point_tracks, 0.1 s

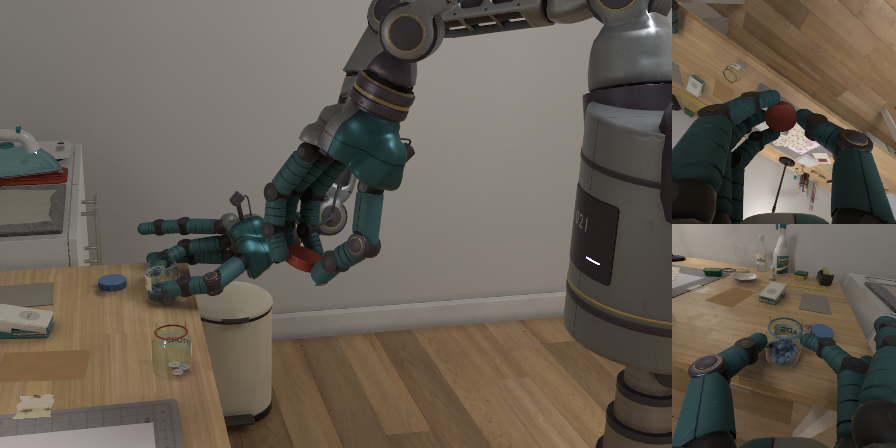R -331 104 1888, -89 34 -31, -44 -40 81, 57, tips 0 -44 232, 37 151 217, 0 41 234, -37 151 217. L -39 44 1380, -40 86 33, 65 52 -56, 48, tips 0 34 231, 37 -18 230, 0 -42 236, -37 -20 231. Camera 796, 2 -94 -34
0: (223.0, 254.2, 1.925)
1: (172.4, 284.5, 1.857)
2: (160.9, 267.1, 1.919)
3: (0.000, -0.044, 0.232)
4: (0.037, 0.151, 0.217)
5: (0.000, 0.041, 0.234)
6: (-0.037, 0.151, 0.217)
10: (341.6, 180.6, 1.341)
11: (323.2, 266.2, 1.361)
12: (293.1, 241.0, 1.399)
13: (0.000, 0.034, 0.231)
14: (0.037, -0.018, 0.230)
15: (0.000, -0.042, 0.236)
16: (-0.037, -0.020, 0.231)

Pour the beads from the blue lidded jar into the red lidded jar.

0: (222.5, 241.1, 1.914)
1: (170.5, 269.6, 1.852)
2: (161.1, 255.8, 1.902)
3: (0.000, -0.017, 0.223)
4: (0.037, 0.140, 0.224)
5: (0.000, -0.001, 0.219)
6: (-0.037, 0.140, 0.224)
10: (341.7, 180.5, 1.341)
11: (320.0, 263.3, 1.365)
12: (296.5, 243.5, 1.395)
13: (0.000, 0.015, 0.225)
14: (0.037, -0.017, 0.230)
15: (0.000, -0.011, 0.225)
16: (-0.037, -0.018, 0.231)
